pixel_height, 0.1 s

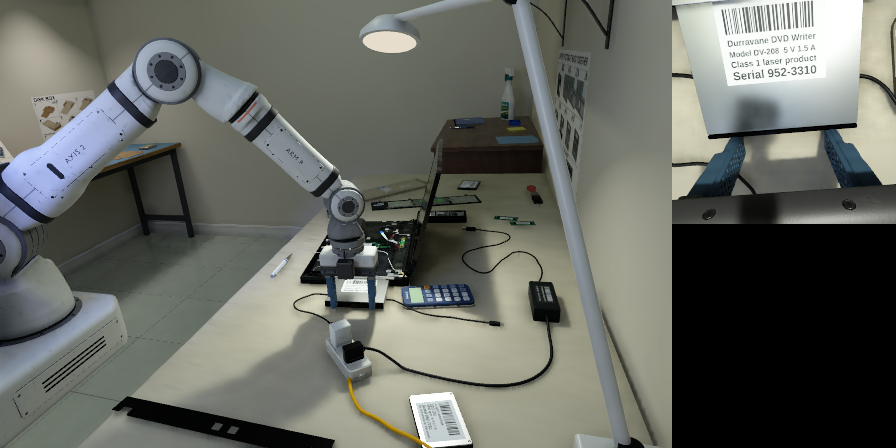R -8 482 813, 0 100 0, 97 0 -22, 70. Base. Camera 505, -3 35 94, 100 9 0

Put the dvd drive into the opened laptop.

R354297023500500500500
